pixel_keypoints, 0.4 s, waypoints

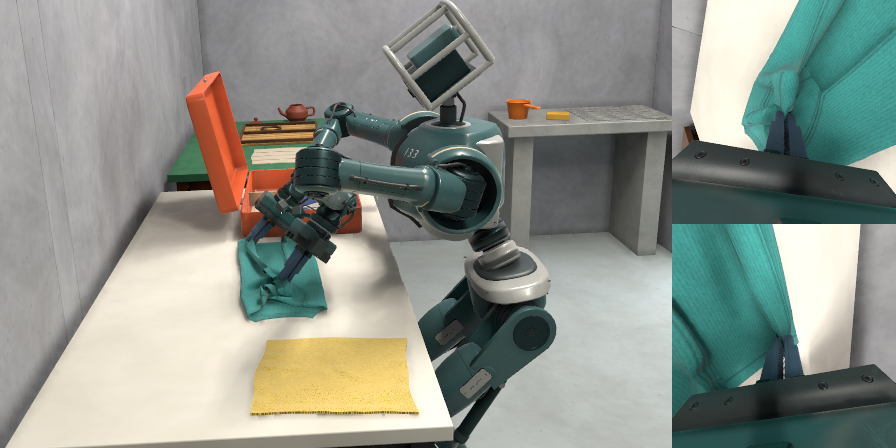R -217 38 2063, -66 73 16, -74 -60 -29, 4. L -111 116 1768, -58 81 -4, 64 49 59, 3. Base. Camera 688, -3 -95 -31

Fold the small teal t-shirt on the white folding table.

R446471500421527501412515500 L480513500452580499447575502 B500500500
